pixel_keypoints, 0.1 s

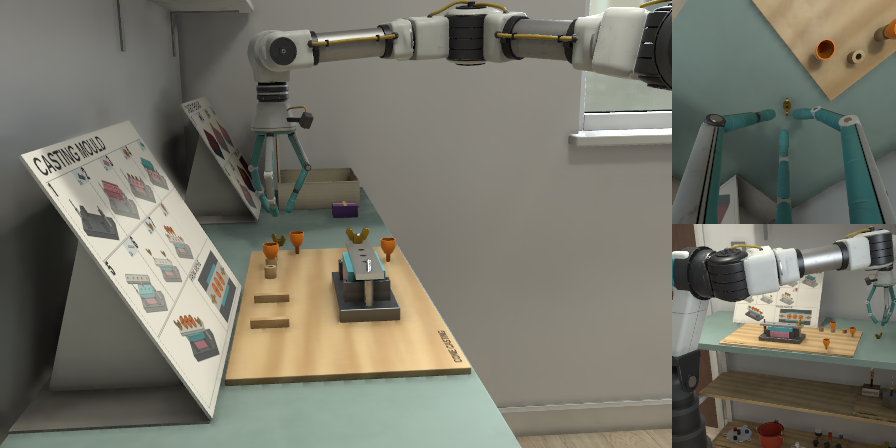R -112 -31 1341, 2 97 22, -93 10 -36, 28, tips 0 -21 200, 18 10 200, -18 10 199. Base. Camera 334, -2 -98 -22

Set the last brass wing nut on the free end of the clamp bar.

R440383501454475495432477508t500500500i500500500m500500500 B500500500
